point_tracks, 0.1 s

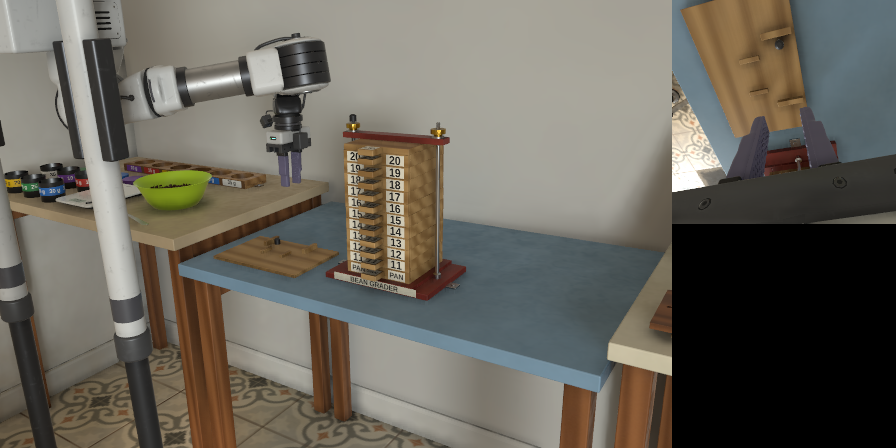R -106 -105 1524, 3 96 28, 57 -25 79, 32. Base. Camera 535, -4 -95 -30
0: (287.3, 128.0, 1.491)
1: (283.1, 180.9, 1.504)
2: (296.7, 176.6, 1.545)
base: (0.000, 0.000, 0.000)

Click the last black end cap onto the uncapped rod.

0: (280.7, 147.3, 1.518)
1: (276.7, 199.1, 1.532)
2: (290.3, 194.3, 1.573)
